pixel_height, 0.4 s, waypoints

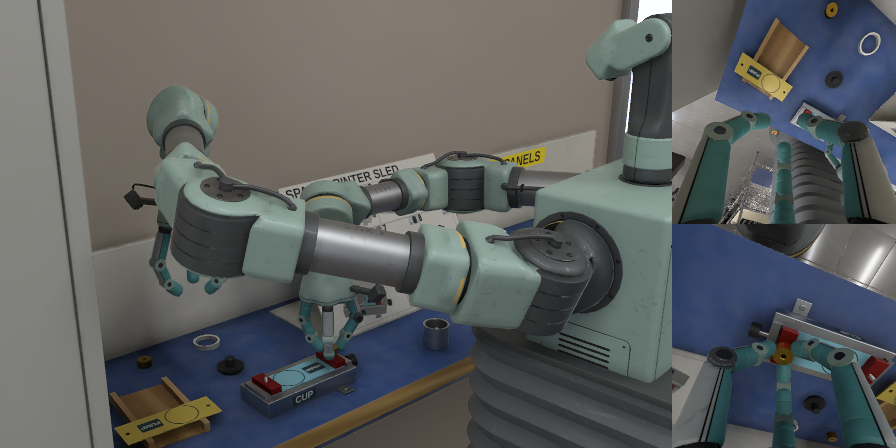R -15 614 1188, 2 100 3, -87 3 -48, 20, tips 0 -19 145, 15 9 145, -15 8 146. L -210 451 1079, 0 100 0, -17 0 98, 37, tips 0 26 146, 23 -13 146, -23 -13 147. Base. Camera 672, 0 32 95, 100 1 0

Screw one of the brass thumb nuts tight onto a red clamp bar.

R329346056500499500507t500497500i503501500m496502500 L192280220500500500501t500500500i500500500m500500500 B500500500
